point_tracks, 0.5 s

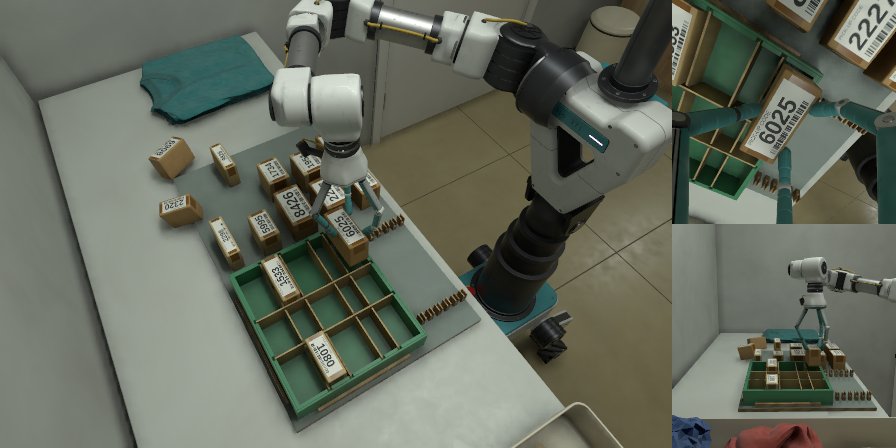R 25 2 903, 7 63 77, 86 -43 27, 57, tips 0 -33 199, 30 19 199, -30 19 199. Base. Camera 875, -1 -57 -82
0: (344.2, 181.4, 0.810)
1: (331.0, 232.2, 0.893)
2: (363.8, 215.6, 0.914)
3: (0.000, -0.033, 0.199)
4: (0.030, 0.019, 0.199)
5: (-0.030, 0.019, 0.199)
base: (0.000, 0.000, 0.000)

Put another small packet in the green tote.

0: (343.1, 187.0, 0.825)
1: (333.3, 234.8, 0.909)
2: (359.4, 221.6, 0.926)
3: (0.000, -0.012, 0.195)
4: (0.022, 0.005, 0.196)
5: (-0.023, 0.005, 0.197)
